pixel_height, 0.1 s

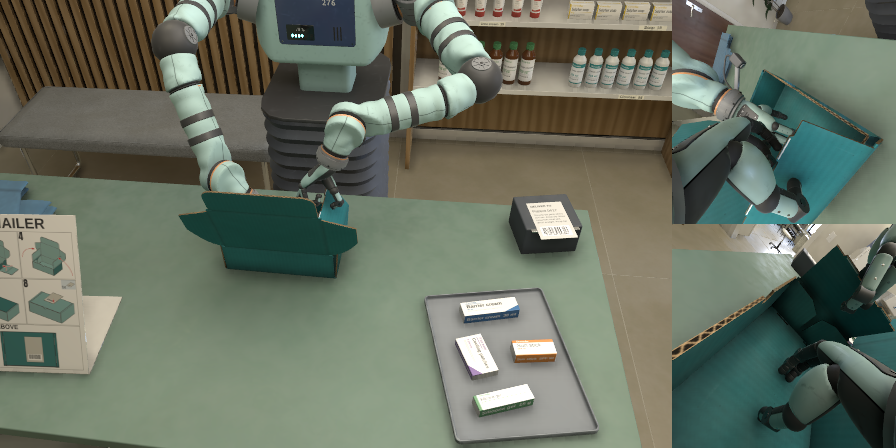R -168 953 1007, 0 100 -4, 97 -1 -25, 45, tips 13 12 104, 18 69 105, 3 68 105. L -63 856 1000, 18 92 -34, 96 -25 -15, 25, tips 13 -13 90, 14 -66 92, 5 -37 62. Base. Camera 967, -3 67 75, 100 4 0

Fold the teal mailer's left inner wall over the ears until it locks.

R278247002500500499485t504509499i500498500m500500500 L330203138505499522499t501500500i500500500m500500499 B500500500
